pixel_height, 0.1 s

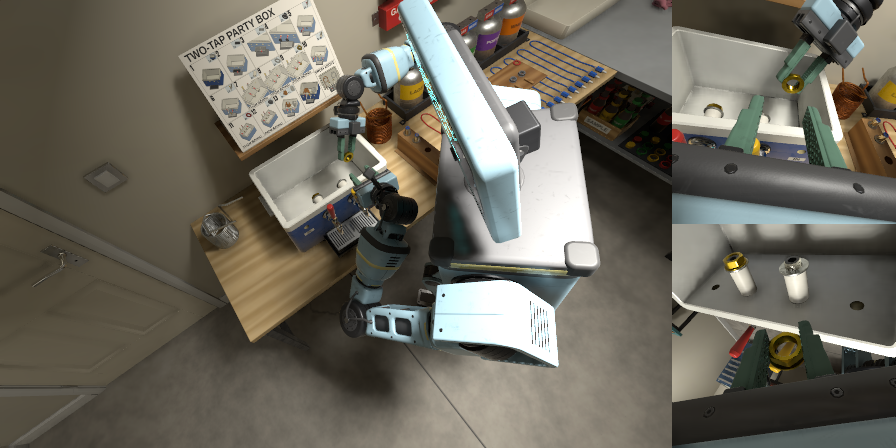R -97 803 679, -17 80 -58, 73 50 47, 30. L -47 739 552, -45 35 83, 88 0 47, 41. Base. Camera 1079, -14 87 46, 99 16 0

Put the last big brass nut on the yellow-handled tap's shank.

R338163239501500501470 L357188325500493499503 B500500500
